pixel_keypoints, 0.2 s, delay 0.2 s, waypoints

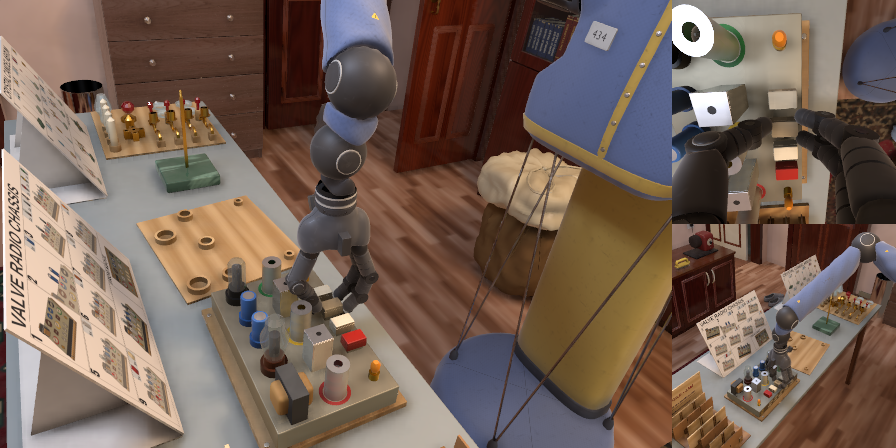R -9 121 844, -5 83 55, 93 -16 33, 28, tips 0 -26 177, 15 22 177, -15 27 178. Base. Camera 651, 8 -83 -55

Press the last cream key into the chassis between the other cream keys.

R497525505486617509501612501t500532486i500477491m500474491 B500500500
